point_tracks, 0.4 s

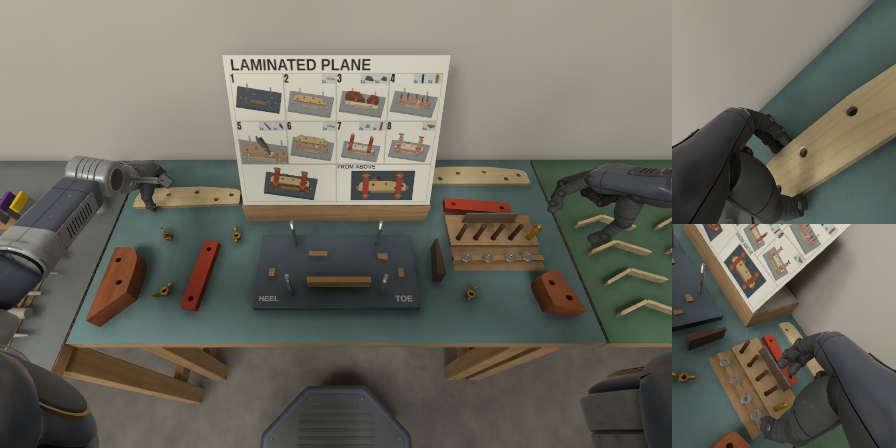R 402 -6 549, -9 58 81, -53 -72 46, 58, tips 15 11 124, 24 84 126, 6 84 125, -10 40 66, -22 39 59. L -445 -72 820, -14 52 84, 4 85 -52, 57, tips 15 -9 124, 24 -82 125, 6 -81 126, -10 -40 66, -21 -39 60. Base. Head 0 57. Camera 667, 0 -54 -84
0: (635.0, 167.9, 0.452)
1: (596.5, 236.5, 0.531)
2: (556.3, 203.3, 0.567)
3: (0.015, 0.011, 0.124)
4: (0.024, 0.084, 0.126)
5: (0.006, 0.084, 0.125)
6: (-0.010, 0.040, 0.066)
7: (-0.022, 0.039, 0.059)
10: (139.1, 161.4, 0.720)
11: (152.6, 206.9, 0.800)
12: (160.1, 182.1, 0.840)
13: (0.015, -0.009, 0.124)
14: (0.024, -0.082, 0.125)
15: (0.006, -0.081, 0.126)
16: (-0.010, -0.040, 0.066)
17: (-0.021, -0.039, 0.060)
base: (0.000, 0.000, 0.000)
head: (0.002, 0.999)

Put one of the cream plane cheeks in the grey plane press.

0: (629.3, 182.0, 0.473)
1: (598.3, 246.7, 0.551)
2: (550.6, 219.3, 0.580)
3: (0.015, 0.008, 0.124)
4: (0.024, 0.085, 0.126)
5: (0.006, 0.085, 0.125)
6: (-0.010, 0.039, 0.066)
7: (-0.021, 0.039, 0.060)
10: (139.6, 162.4, 0.722)
11: (153.1, 207.0, 0.803)
12: (160.1, 184.2, 0.841)
13: (0.015, -0.017, 0.124)
14: (0.024, -0.078, 0.125)
15: (0.006, -0.077, 0.124)
